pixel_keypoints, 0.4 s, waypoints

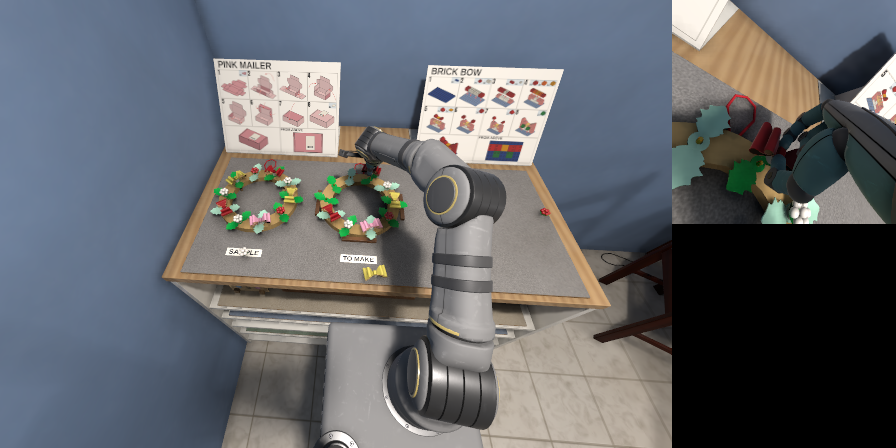R 116 -170 849, 0 58 81, 41 -74 53, 2, tips 14 28 90, 16 48 92, 6 37 53. Base. Camera 1503, 0 -58 -81

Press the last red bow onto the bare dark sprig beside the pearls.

R538382521534429522535425515t502516491i502484489m500500500 B500500500
